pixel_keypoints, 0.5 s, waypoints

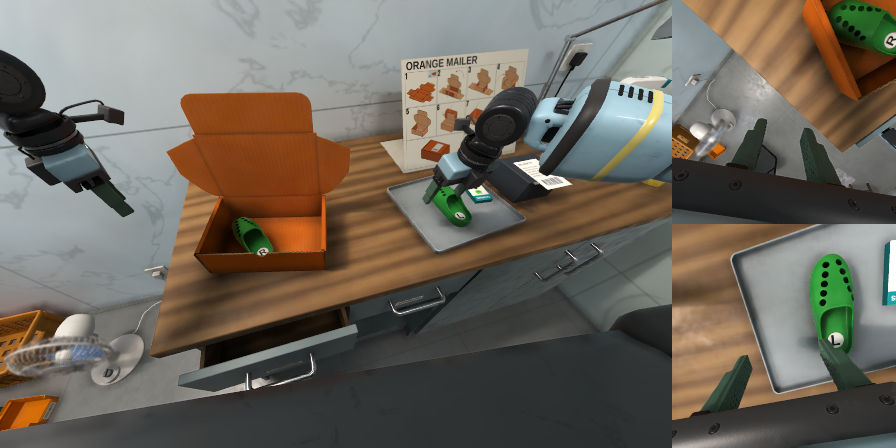R 262 -72 545, -6 48 87, 95 -23 19, 79. L -412 -41 426, 1 64 77, 73 53 -44, 40. Base. Head -8 50. Camera 483, 0 -64 -77

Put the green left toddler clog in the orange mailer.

R650401626605454611638444599 L224382500 B500500500
